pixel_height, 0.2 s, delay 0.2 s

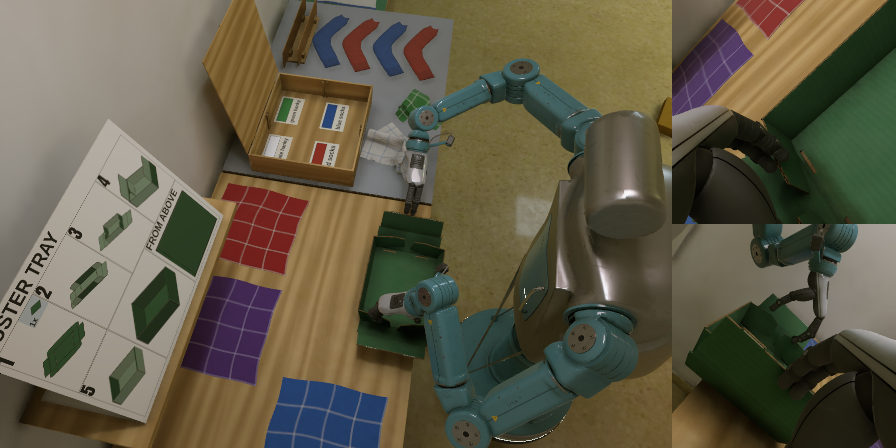R 208 1148 772, -7 95 -30, -21 -31 -93, 69, tips 15 5 125, 21 89 125, 4 89 125. L 150 1175 446, 21 98 -4, 96 -21 -21, 77, tips 15 -1 124, 21 -93 125, 4 -93 125. Base. Camera 1256, 0 85 52, 100 0 0

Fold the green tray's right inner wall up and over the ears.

R412200108500500500499t500500500i500500500m500500500 L398317080500503502499t500500500i500501500m500500500
